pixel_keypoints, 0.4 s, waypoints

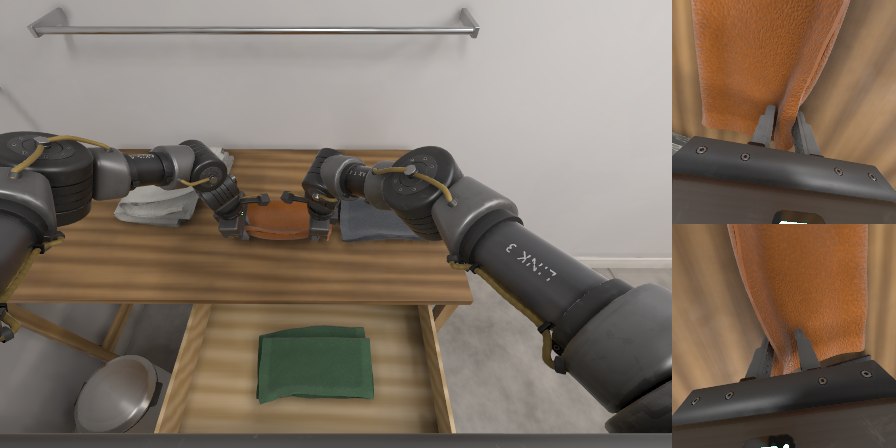R -58 19 850, -17 45 88, 1 -89 46, 30. L -252 18 851, 4 45 89, -1 89 -45, 26. Base. Head 0 52. Camera 1519, 0 -62 -79

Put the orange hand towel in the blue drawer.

R484479507479516513479497505 L395479507409517511410499505 B500500500
